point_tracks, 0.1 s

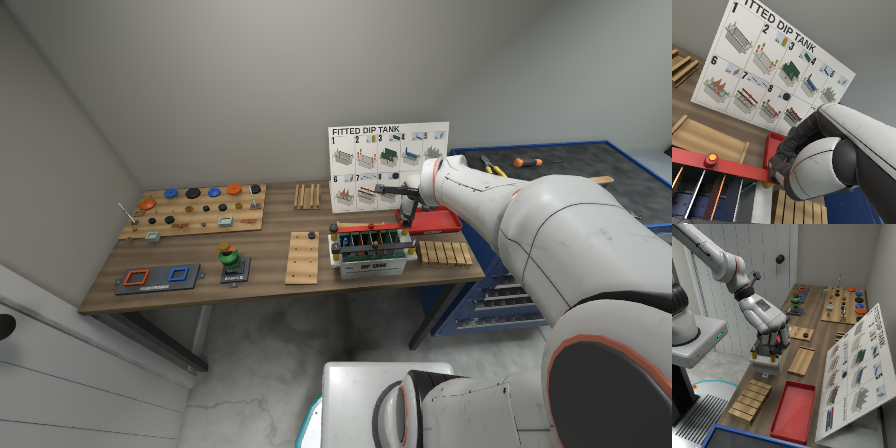R 205 -14 757, 0 65 76, 22 -74 63, 0, tips 38 72 168, 33 83 178, 9 84 178, -14 61 79, -31 60 72. Base. Camera 710, 0 -66 -75
0: (416.1, 187.0, 0.665)
1: (406.1, 220.8, 0.751)
2: (406.4, 215.7, 0.763)
3: (0.038, 0.072, 0.168)
4: (0.033, 0.083, 0.178)
5: (0.009, 0.084, 0.178)
6: (-0.014, 0.061, 0.079)
7: (-0.031, 0.060, 0.072)
base: (0.000, 0.000, 0.000)

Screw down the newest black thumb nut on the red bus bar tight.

0: (416.9, 187.8, 0.664)
1: (406.8, 221.8, 0.749)
2: (407.1, 216.7, 0.762)
3: (0.027, 0.054, 0.174)
4: (0.033, 0.084, 0.176)
5: (0.008, 0.085, 0.176)
6: (-0.014, 0.059, 0.084)
7: (-0.030, 0.057, 0.076)
base: (0.000, 0.000, 0.001)
